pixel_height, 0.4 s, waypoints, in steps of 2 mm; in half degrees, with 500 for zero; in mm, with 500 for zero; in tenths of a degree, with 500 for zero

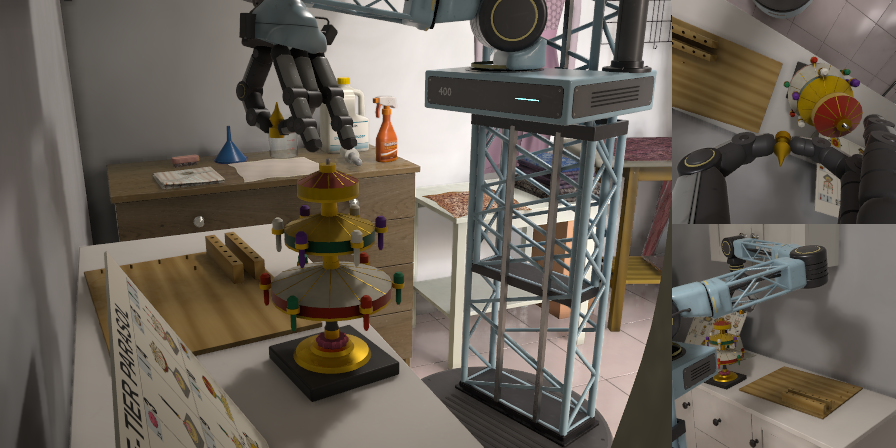R -84 149 910, -8 99 -8, 69 0 -72, 15, tips 0 -22 158, 30 109 170, 0 17 160, -30 107 171. Base. Camera 1283, -1 30 95, 100 2 0

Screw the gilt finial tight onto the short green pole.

R321130571508493491485t500503499i500500500m500496498r500503498 B500500500
